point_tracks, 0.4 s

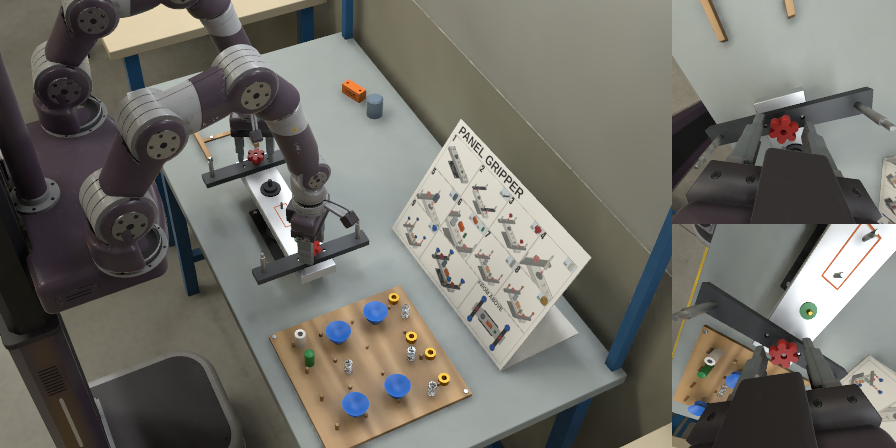R -49 47 1765, 0 67 75, 32 -71 63, 52. L -179 -155 1945, -1 67 74, 100 1 -1, 55. Base. Camera 1448, 0 -67 -74
0: (309.3, 205.9, 1.675)
1: (304.5, 259.1, 1.742)
2: (316.6, 233.4, 1.788)
10: (251.3, 112.5, 1.856)
11: (271.6, 153.9, 1.944)
12: (238.1, 153.4, 1.945)
base: (0.000, 0.000, 0.000)

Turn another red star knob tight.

0: (309.3, 205.9, 1.675)
1: (308.7, 249.7, 1.758)
2: (312.5, 242.6, 1.771)
10: (251.4, 112.5, 1.856)
11: (265.2, 154.1, 1.944)
12: (244.6, 153.1, 1.945)
